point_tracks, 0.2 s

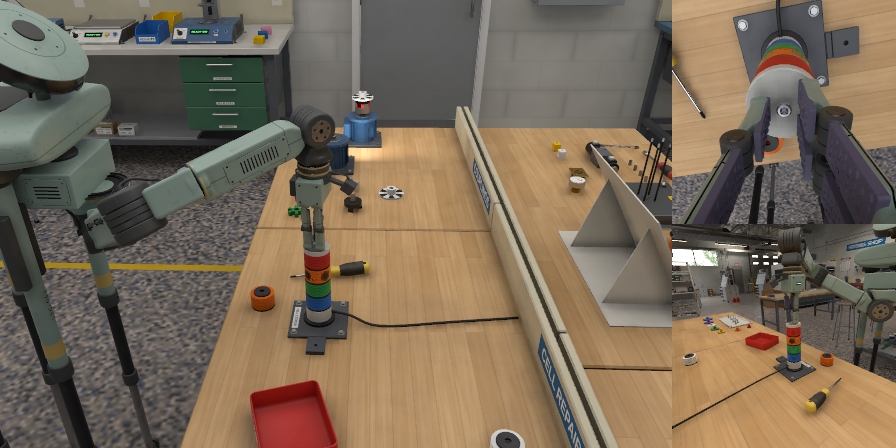R -42 28 1231, 2 87 49, -24 48 -84, 19. Base. Camera 848, -2 -87 -49
0: (313.2, 184.8, 1.172)
1: (317.5, 231.8, 1.248)
2: (312.6, 241.2, 1.215)
base: (0.000, 0.000, 0.000)

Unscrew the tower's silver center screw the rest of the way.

0: (313.1, 184.9, 1.172)
1: (321.4, 232.9, 1.244)
2: (308.7, 240.2, 1.218)
